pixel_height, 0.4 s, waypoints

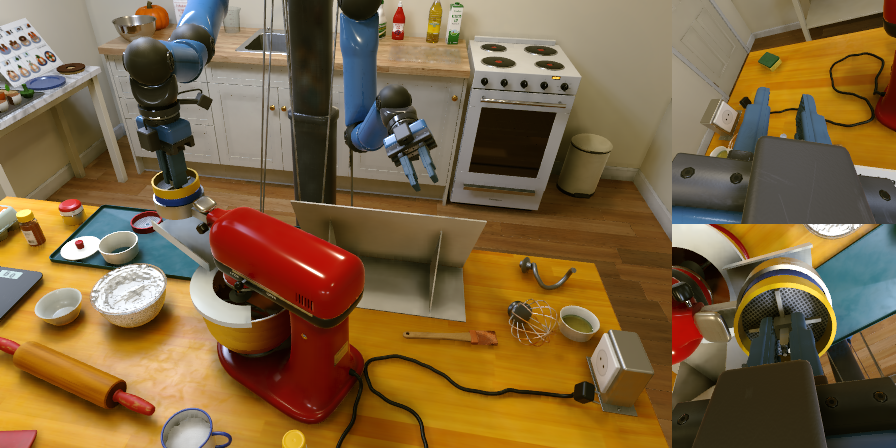R -308 471 778, 0 100 0, -82 0 57, 15. L 176 476 788, 20 34 -92, -84 54 2, 27. Base. Camera 837, 0 60 80, 100 -1 0

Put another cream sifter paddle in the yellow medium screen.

R175177366500500500528 L423178360500500500500 B500500500
